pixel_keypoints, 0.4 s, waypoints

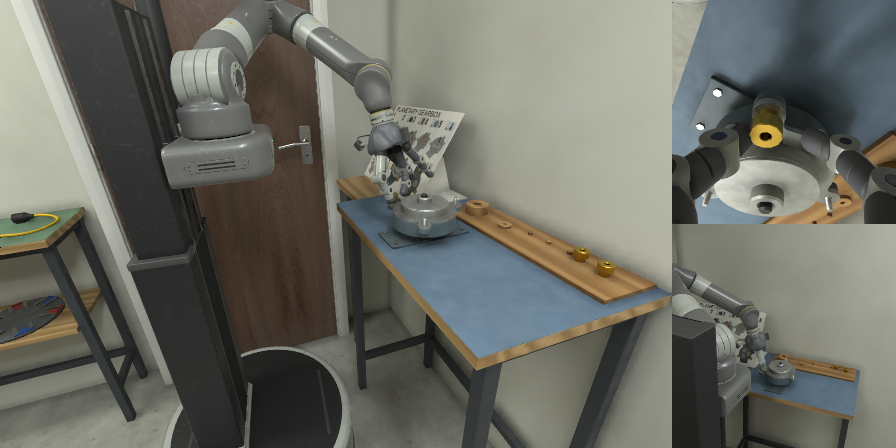R 163 -89 858, 25 94 22, 68 -33 65, 37, tips 0 -37 178, 30 125 157, 0 24 178, -30 125 157. Camera 372, -7 -91 -41

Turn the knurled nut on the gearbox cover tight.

R535383500540454506550447497t500512497i500500501m500501500r500501500
